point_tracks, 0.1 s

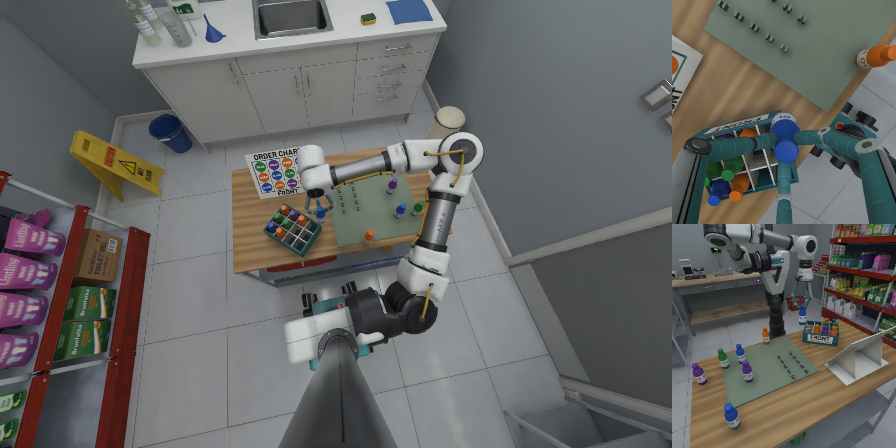R -65 -60 896, 1 38 92, 24 89 -38, 20, tips 0 -14 199, 16 9 199, -14 9 199. Base. Camera 1854, 0 -37 -93
0: (315.9, 192.7, 0.785)
1: (317.6, 203.7, 0.904)
2: (319.7, 212.4, 0.889)
3: (0.000, -0.014, 0.199)
4: (0.016, 0.009, 0.199)
5: (-0.014, 0.009, 0.199)
base: (0.000, 0.000, 0.000)

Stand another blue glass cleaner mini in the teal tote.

0: (295.2, 196.3, 0.779)
1: (299.9, 208.8, 0.894)
2: (301.1, 214.3, 0.885)
3: (0.000, -0.002, 0.194)
4: (-0.001, -0.001, 0.192)
5: (0.003, -0.001, 0.192)
